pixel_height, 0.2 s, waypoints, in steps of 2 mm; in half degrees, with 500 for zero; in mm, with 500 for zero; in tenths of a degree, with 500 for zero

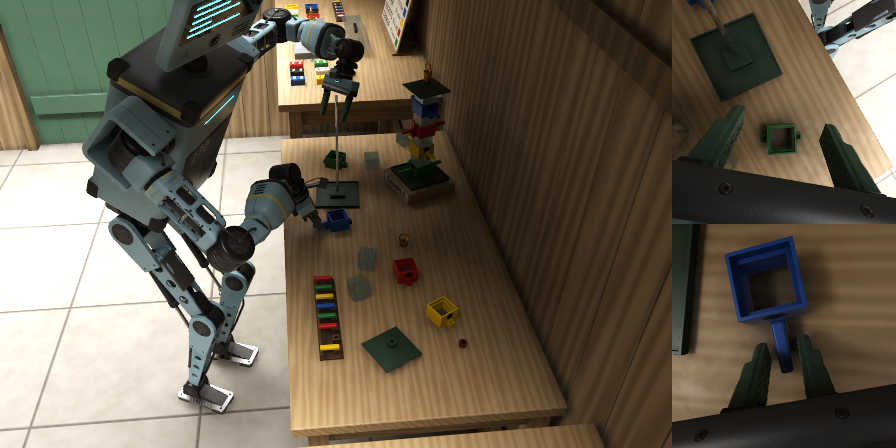R -67 1183 1533, 42 90 13, 29 0 -96, 27. L -21 994 1858, -26 90 -35, -79 1 61, 72. Base. Camera 1968, -1 61 79, 100 1 0

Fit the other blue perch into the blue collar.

R315219400500500500500 L328111487500479500500 B500500500
